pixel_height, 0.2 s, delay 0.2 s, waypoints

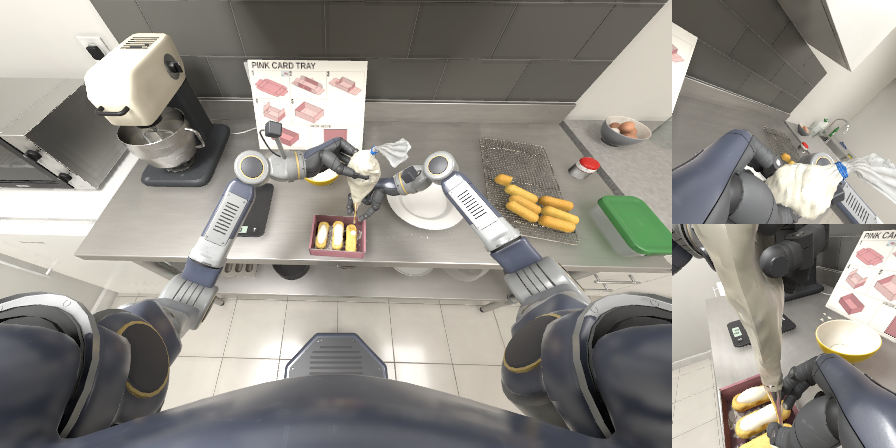R 58 526 361, -46 77 -45, -71 0 71, 20, tips 15 29 124, 24 64 125, 7 64 126, -10 41 66, -22 39 59. L 66 356 367, 91 19 -36, -37 4 -93, 7, tips 14 -26 125, 24 -47 125, 6 -47 126, -10 -42 60, -21 -41 55. Base. Head 0 58. Camera 640, 0 85 53, 100 0 0

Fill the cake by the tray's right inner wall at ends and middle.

R356212114500500500487t500507500i500493500m500491500r500500499l500500500 L365166284500500499494t502492499i499504498m500504499r500500499l500500500 B500500500 E500499
